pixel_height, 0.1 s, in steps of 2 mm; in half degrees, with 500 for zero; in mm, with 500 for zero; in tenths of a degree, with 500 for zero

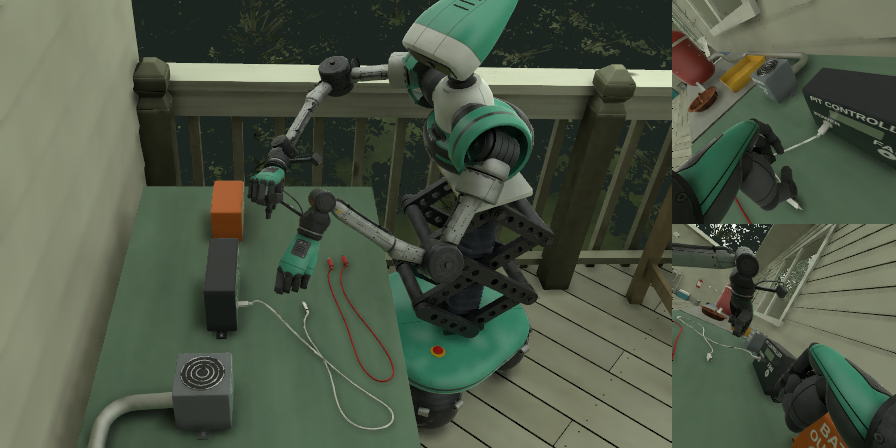R -124 1105 1466, -8 73 -68, -29 -67 -68, 0, tips 21 44 80, 17 47 124, 6 44 75, -10 40 66, -22 38 60. L -65 1120 1211, -15 99 7, 33 -1 94, 10, tips 18 -29 107, 18 -65 107, 7 -44 74, -10 -40 66, -22 -39 60. Base. Camera 1933, 3 61 79, 100 -5 0

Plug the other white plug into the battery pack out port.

R272223412501501501500t500500500i500500500m500500500r500500500l500500501 L291286405502516504501t500500500i500500500m500500500r500500500l500500500 B500500500
